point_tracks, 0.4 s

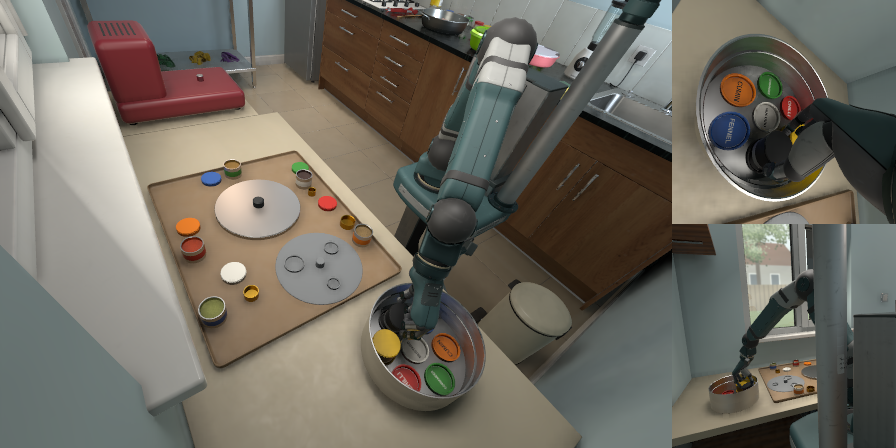R 138 190 635, -31 46 84, -3 87 -49, 33, tips 14 13 124, 15 78 125, 6 44 63. Base. Camera 626, 14 -69 -71
0: (436.6, 301.6, 0.534)
1: (401.5, 302.9, 0.647)
2: (403.5, 329.2, 0.622)
3: (0.014, 0.013, 0.124)
4: (0.015, 0.078, 0.125)
5: (0.006, 0.044, 0.063)
base: (0.000, 0.000, 0.000)

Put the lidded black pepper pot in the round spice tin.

0: (434.8, 302.7, 0.539)
1: (400.7, 307.3, 0.649)
2: (402.0, 326.0, 0.631)
3: (0.016, 0.028, 0.122)
4: (0.016, 0.065, 0.123)
5: (0.006, 0.045, 0.063)
base: (0.000, 0.000, 0.001)
